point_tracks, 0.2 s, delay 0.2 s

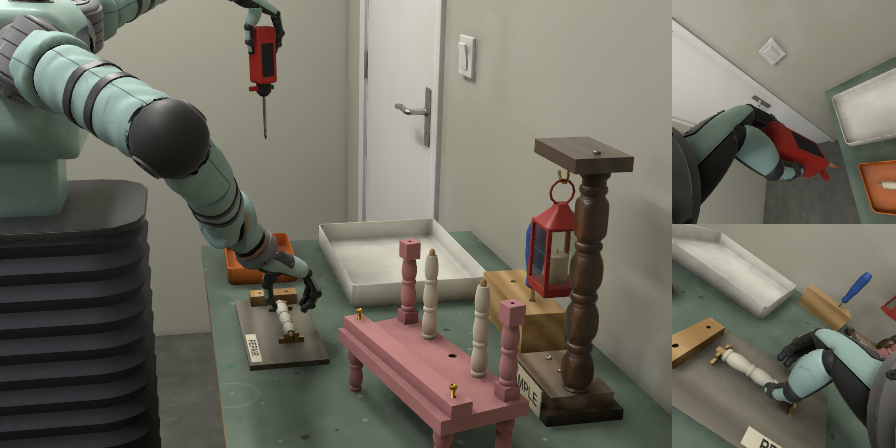R -75 127 1413, -5 84 54, 98 -6 18, 35, tips 13 16 104, 18 63 105, 4 63 105. L -138 -341 1719, 0 95 30, -78 19 -60, 36, tips 10 -11 104, 17 -59 105, 4 -61 104. Base. Camera 1415, 0 -96 -30
0: (289.7, 240.4, 1.348)
1: (270.7, 304.1, 1.408)
2: (304.8, 301.6, 1.418)
3: (0.013, 0.016, 0.104)
4: (0.018, 0.063, 0.105)
5: (0.004, 0.063, 0.105)
10: (262.4, -17.1, 1.683)
11: (251.7, 48.1, 1.702)
12: (275.7, 46.0, 1.736)
13: (0.010, -0.011, 0.104)
14: (0.017, -0.059, 0.105)
15: (0.004, -0.061, 0.104)
base: (0.000, 0.000, 0.000)

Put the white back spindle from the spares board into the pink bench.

0: (288.7, 256.4, 1.365)
1: (270.1, 318.7, 1.425)
2: (303.6, 316.1, 1.435)
10: (262.4, -17.6, 1.683)
11: (255.0, 47.3, 1.706)
12: (272.6, 45.8, 1.731)
13: (0.012, -0.038, 0.098)
14: (0.017, -0.045, 0.101)
15: (0.004, -0.049, 0.100)
